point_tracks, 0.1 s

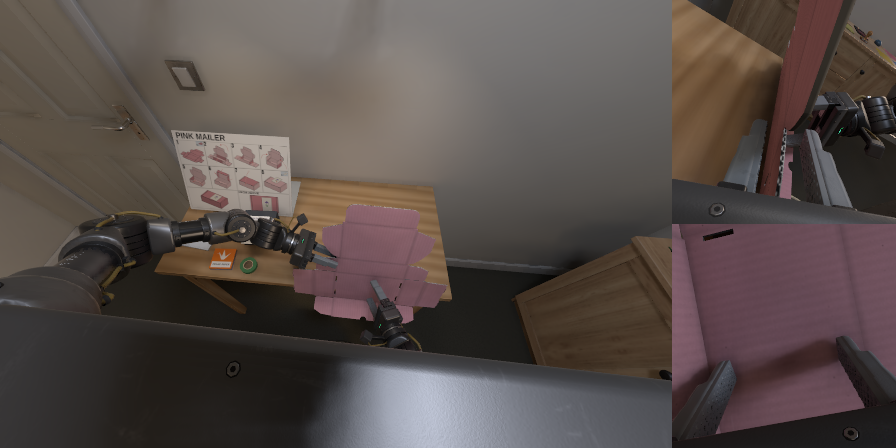R 117 222 754, -30 -61 74, 4 -78 -62, 85. L -6 105 697, 91 38 18, -9 60 -79, 30. Base. Head 6 57. Camera 1556, 0 -55 -84
0: (388.9, 327.1, 0.666)
1: (369.3, 301.6, 0.787)
2: (373.8, 282.0, 0.721)
10: (294.8, 243.8, 0.676)
11: (332.0, 264.7, 0.678)
12: (333.7, 252.6, 0.717)
base: (0.000, 0.000, 0.000)
head: (0.103, 0.995)

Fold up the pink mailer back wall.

0: (388.9, 325.6, 0.669)
1: (369.5, 300.2, 0.790)
2: (374.0, 280.7, 0.724)
10: (301.2, 244.9, 0.677)
11: (338.3, 265.6, 0.679)
12: (339.6, 253.4, 0.719)
head: (0.100, 0.994)
